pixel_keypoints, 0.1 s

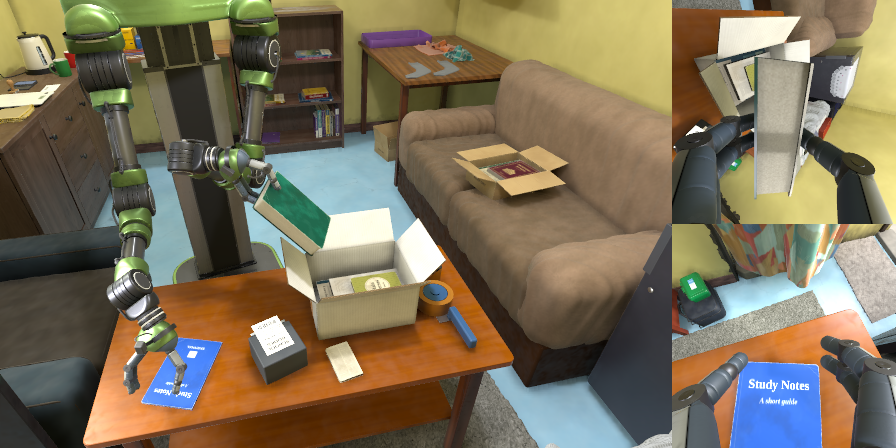R -425 381 983, -6 100 1, -100 -6 -1, 80, tips 0 -49 146, 12 48 147, -12 48 147. L -165 -86 1073, 80 55 25, 58 -61 -54, 36, tips 0 18 144, 12 -35 146, -12 -34 146. Base. Camera 956, -2 -82 -58

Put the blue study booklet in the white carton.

R323663502341741501299737501t500500500i500500500m500500500 L422420484468447500460463490t500477489i500521496m500523495 B500500500
